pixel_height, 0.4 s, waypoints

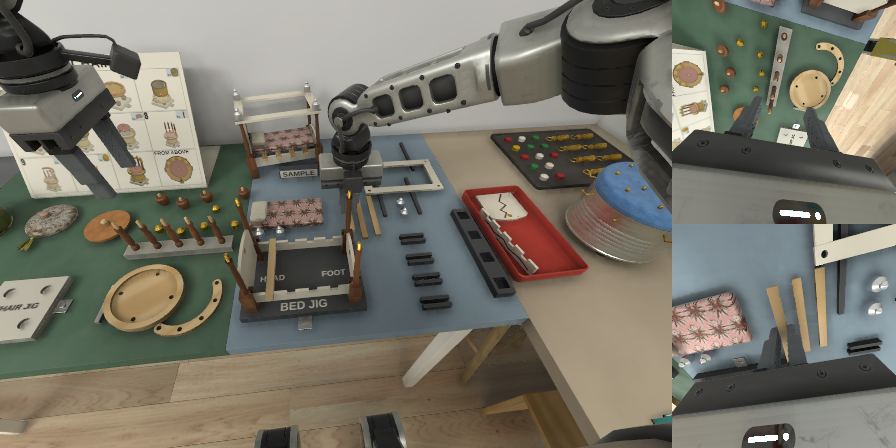R 26 403 402, 0 100 0, 99 0 11, 11. L -310 236 301, 0 100 0, 10 0 -99, 59. Base. Head -6 49. Camera 444, 0 75 66, 100 0 0

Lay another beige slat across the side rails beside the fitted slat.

R326191104500500501489 L113173207 B500500500
